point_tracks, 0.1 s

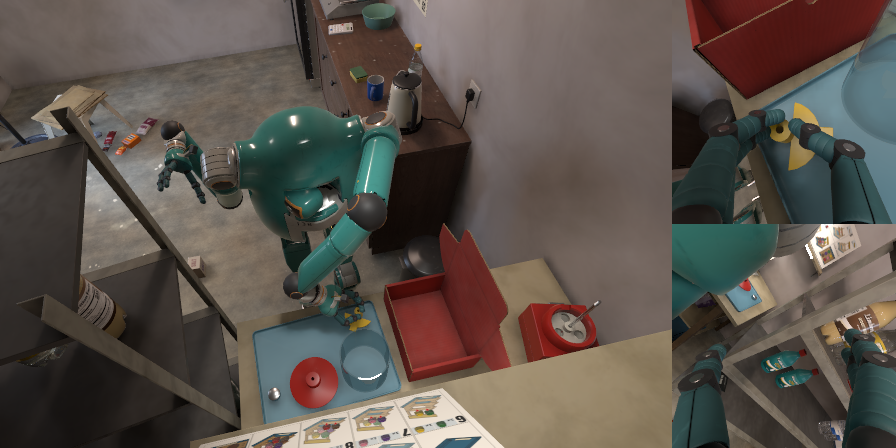R -459 -95 1132, 31 87 -38, -44 -22 -87, 126, tips 0 -75 146, 12 74 147, -12 74 147. L 68 267 1141, 75 42 50, -26 89 -37, 10, tips 0 13 144, 12 -7 143, -12 -21 147. Base. Camera 1132, -6 -59 -81
0: (177.0, 159.3, 1.177)
1: (201.1, 198.3, 1.195)
2: (162.5, 184.0, 1.068)
3: (0.000, -0.075, 0.146)
4: (0.012, 0.074, 0.147)
5: (-0.012, 0.074, 0.147)
10: (327.2, 298.1, 1.080)
11: (356.1, 315.7, 1.135)
12: (358.5, 306.0, 1.146)
13: (0.000, 0.013, 0.144)
14: (0.012, -0.007, 0.143)
15: (-0.012, -0.021, 0.147)
base: (0.000, 0.000, 0.000)

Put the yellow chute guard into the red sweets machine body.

10: (326.2, 293.8, 1.085)
11: (353.7, 315.9, 1.131)
12: (356.8, 309.9, 1.137)
13: (0.000, 0.005, 0.141)
14: (0.012, -0.007, 0.142)
15: (-0.012, -0.003, 0.141)
